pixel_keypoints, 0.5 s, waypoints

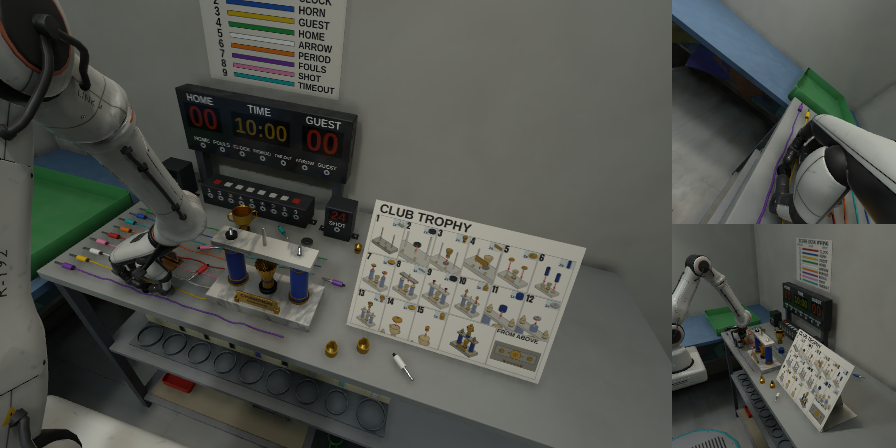R -463 162 764, -11 77 63, -96 -25 14, 7, tips 24 46 153, 25 88 154, 9 61 92, -14 59 82, -31 58 74. Base. Camera 634, 8 -78 -62

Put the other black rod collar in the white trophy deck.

R300547502317599502311596501t500505499i501496500m500503497r500502498l500500499
